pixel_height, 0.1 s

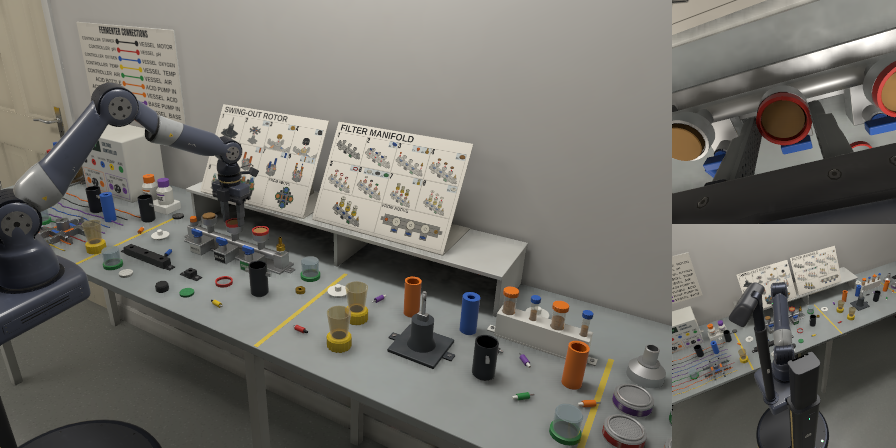R -320 739 1590, 0 100 0, 85 0 -53, 48. Base. Camera 853, 0 43 90, 100 1 0

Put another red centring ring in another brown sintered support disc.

R233219115500500500516 B500500500
